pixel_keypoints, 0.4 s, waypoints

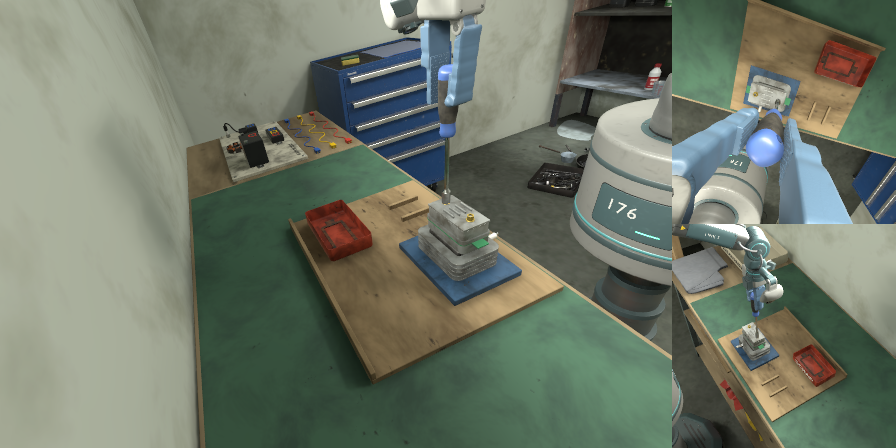R 157 -196 507, 17 80 57, -37 -49 79, 32. Base. Camera 1317, -16 -80 -57

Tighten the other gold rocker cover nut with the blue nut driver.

R602166499616311492588301505
